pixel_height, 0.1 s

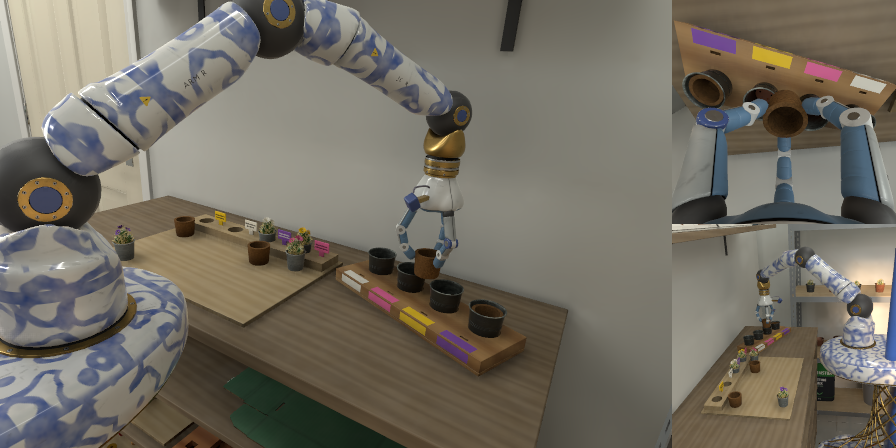R 189 306 732, 0 100 -1, -34 1 94, 46, tips 0 -29 146, 28 16 146, -28 16 147. Base. Camera 435, 2 33 94, 100 -5 0

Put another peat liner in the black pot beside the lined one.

R446256129500500499485t500506498i493496498m507496498 B500500500
